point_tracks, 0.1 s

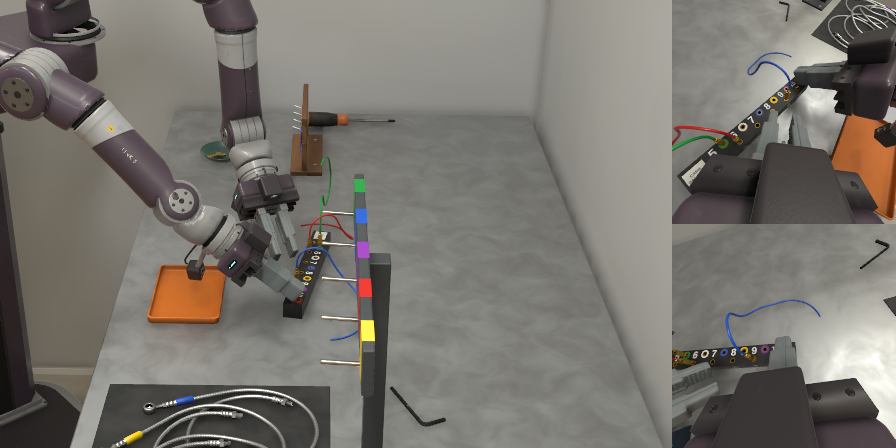R -66 101 1727, 78 59 23, -10 47 -88, 0. L -85 41 1812, 32 88 -35, -91 18 -37, 19. Camera 952, 2 -88 -47
0: (230.4, 242.9, 1.699)
1: (293.3, 284.9, 1.736)
2: (291.6, 291.7, 1.718)
10: (260.5, 184.1, 1.854)
11: (271.4, 250.9, 1.805)
12: (293.6, 246.3, 1.819)

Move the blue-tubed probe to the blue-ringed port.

0: (229.5, 248.4, 1.705)
1: (291.6, 290.9, 1.742)
2: (289.9, 297.7, 1.724)
10: (265.4, 192.2, 1.835)
11: (276.1, 260.0, 1.786)
12: (299.2, 255.1, 1.801)
